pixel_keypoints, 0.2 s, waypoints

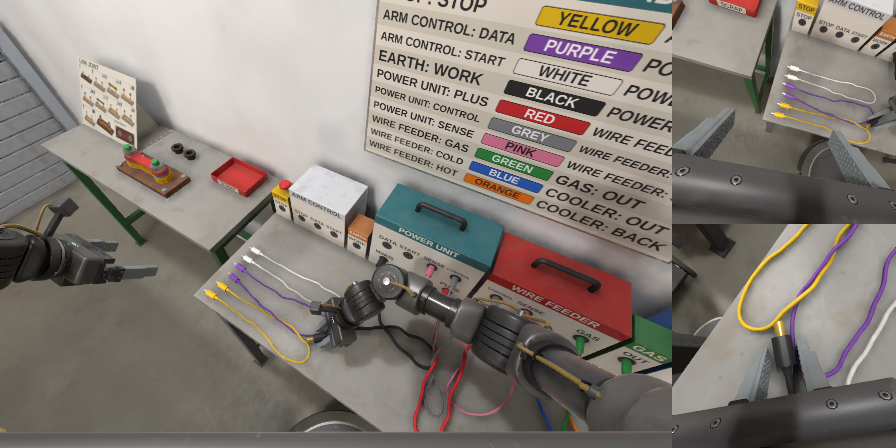R -40 302 785, -50 62 61, -24 -77 59, 31. L -416 69 589, 27 12 96, 88 37 -30, 110. Base. Head 0 51. Camera 820, 0 -62 -78

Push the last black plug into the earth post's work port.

R507637500485671512483660489 L225549501 B500500500 E500500
